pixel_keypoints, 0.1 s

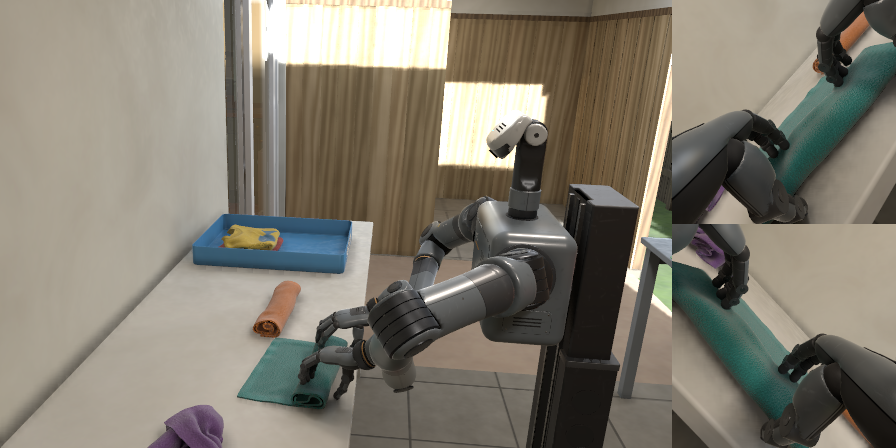R -1 327 1537, -38 86 35, -92 -32 -20, 62, tips 16 8 124, 27 86 125, 6 86 125, -16 86 121. L -29 376 1376, -37 87 34, 83 47 -31, 62, tips 17 -7 123, 27 -86 125, 6 -86 125, -16 -86 121. Base. Camera 1605, 3 -95 -30

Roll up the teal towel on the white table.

R516631501514693501483679501t500499500i500501500m500501500r500501500 L506678501502754500472723502t500500500i500500500m500500500r500500500 B500500500
